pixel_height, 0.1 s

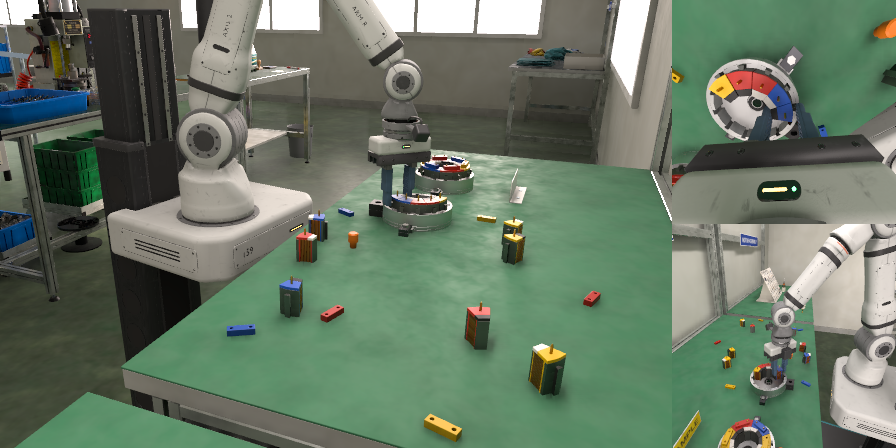R 121 339 1057, 0 100 0, -92 0 -39, 33. Base. Camera 389, 0 35 94, 100 -1 0

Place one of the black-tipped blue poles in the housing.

R396197049500500500510 B500500500
